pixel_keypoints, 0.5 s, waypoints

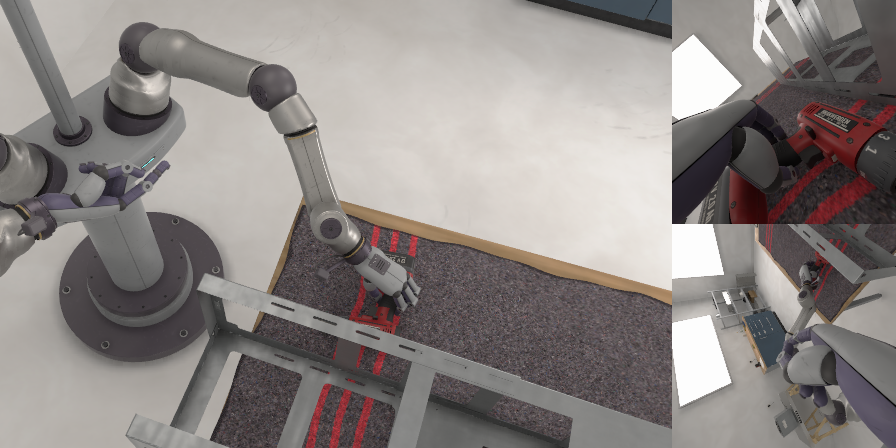R -328 -119 1032, 36 -92 15, 62 36 70, 0, tips 36 86 104, 29 124 133, 5 28 83, -11 24 77. L 123 179 1482, 21 62 76, -84 -29 47, 28, tips 17 -25 136, 24 -69 138, 6 -70 137, -14 -72 133. Camera 1399, 6 -51 -86

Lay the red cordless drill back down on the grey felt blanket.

R254490500281378500292387500t500500500i500499500m500500500r500500500 L564586501564628498576637502t504461486i498523491m500511496r500504500
